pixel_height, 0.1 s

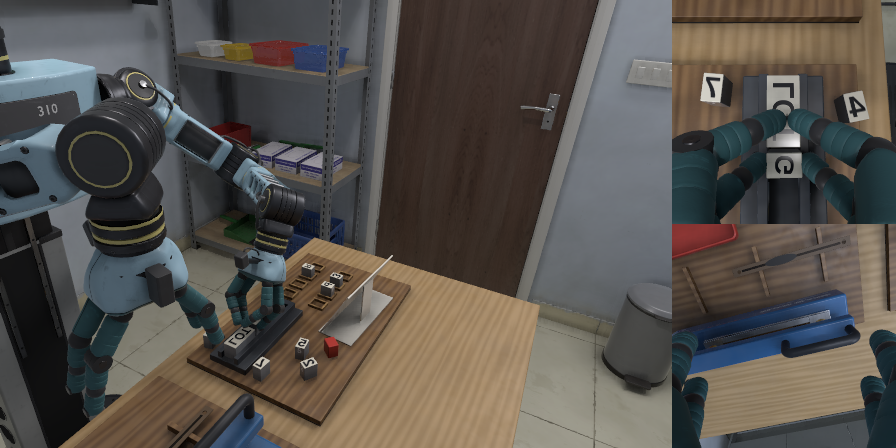R -172 342 356, 0 100 0, 66 0 75, 112, tips 19 -66 131, 19 66 131, -19 66 131, -19 -66 131. L -133 550 670, -24 87 -44, -88 0 47, 0, tips 19 10 128, 19 -6 127, -19 -18 131, -19 19 131. Base. Camera 623, 2 46 89, 100 -5 0

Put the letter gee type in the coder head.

R150354281 L247322068500500500499t500500500i500500500m500513495r500487496 B500500500
